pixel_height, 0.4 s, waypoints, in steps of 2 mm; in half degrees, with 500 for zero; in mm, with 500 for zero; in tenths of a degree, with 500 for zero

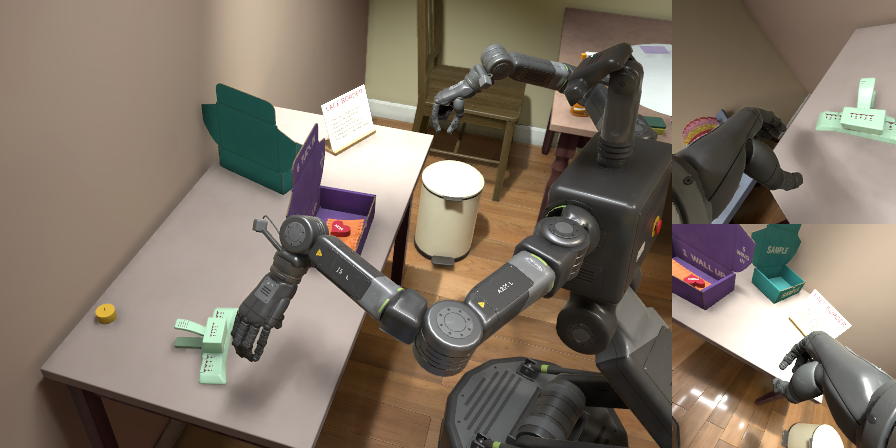R 314 916 1521, -5 99 -16, -96 -1 26, 6, tips 15 31 124, 16 62 125, 6 43 74, -10 40 66, -22 39 60. L -125 932 792, 0 100 -1, 69 0 72, 71, tips 15 -3 124, 21 -90 125, 4 -90 125, -12 -90 121, -27 -92 108. Base. Camera 1861, 1 64 77, 100 -2 0

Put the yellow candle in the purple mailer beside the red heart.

R442128472500500500501t500500500i500500500m500500500r500500500l500500500 L257337463500500500499t500500500m500500500r500500501l500500500 B563585408
